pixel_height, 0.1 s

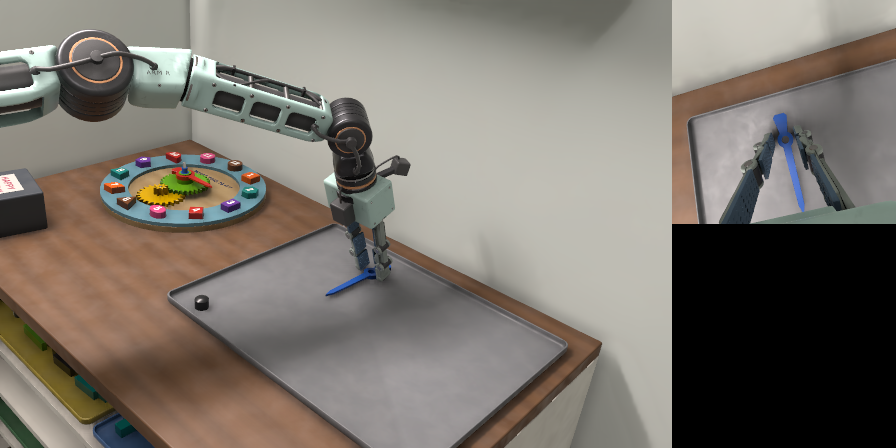R 109 608 1029, 23 94 24, 72 0 -70, 35. Base. Camera 639, 4 46 89, 100 -8 0

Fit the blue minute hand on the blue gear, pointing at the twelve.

R370262029500500500465
